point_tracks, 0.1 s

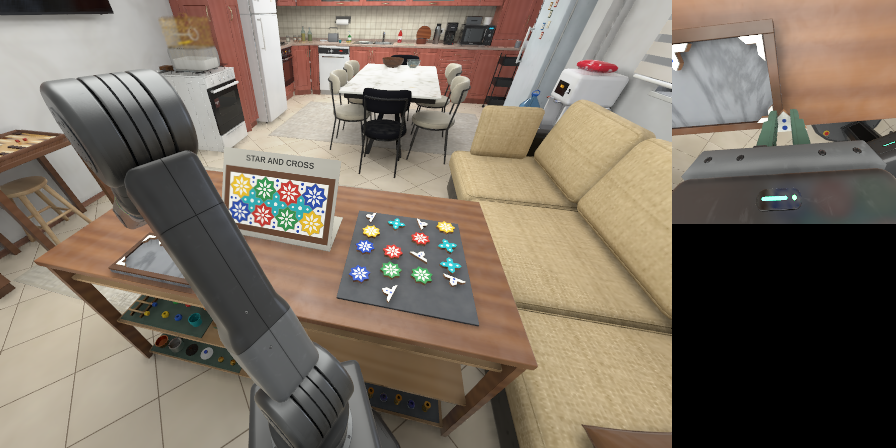R -392 111 739, 0 77 64, 98 14 -17, 18. Base. Camera 633, 0 -77 -64
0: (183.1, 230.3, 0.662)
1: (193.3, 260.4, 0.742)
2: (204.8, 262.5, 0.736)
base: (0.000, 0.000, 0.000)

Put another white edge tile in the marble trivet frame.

0: (167.4, 231.7, 0.675)
1: (180.3, 261.4, 0.754)
2: (188.8, 263.0, 0.750)
